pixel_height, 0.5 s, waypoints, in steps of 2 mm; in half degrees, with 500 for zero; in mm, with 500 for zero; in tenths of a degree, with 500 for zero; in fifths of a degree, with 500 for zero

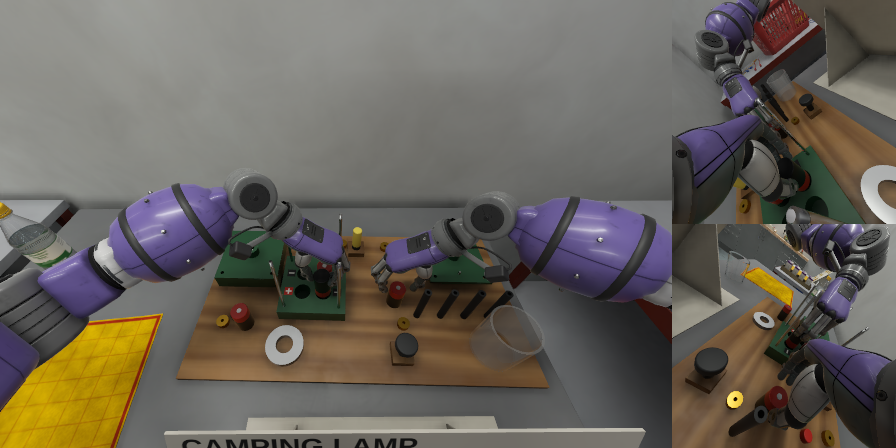R 127 474 273, 0 100 0, -100 0 8, 43, tips 15 17 125, 24 75 126, 6 75 125, -10 40 66. L -27 451 278, -1 100 0, -100 -1 7, 26, tips 15 -25 124, 24 -65 126, 6 -66 125, -10 -43 55. Base. Head 0 47. Camera 1287, 0 73 68, 100 0 0

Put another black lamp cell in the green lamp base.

R397288399499501500471t500509500i500487500m500490500r500500500 L322280410500500500485t501487497i498509497m500506498r500500500 B501500500 E500496
